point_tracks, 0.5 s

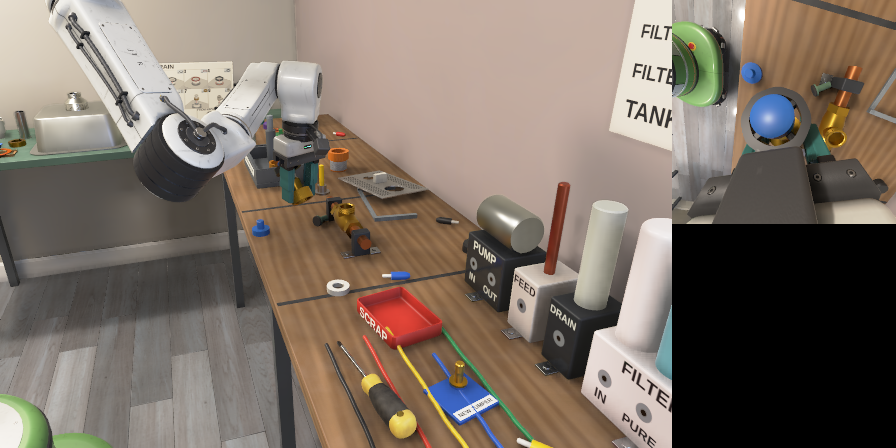R -77 -65 1093, -6 87 50, 76 -28 58, 45. Camera 497, -1 -91 -41
0: (299.0, 135.6, 1.034)
1: (284.8, 195.1, 1.074)
2: (310.1, 187.2, 1.112)

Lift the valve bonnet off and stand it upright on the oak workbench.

0: (301.4, 148.5, 0.980)
1: (285.2, 195.2, 1.064)
2: (312.2, 192.4, 1.076)
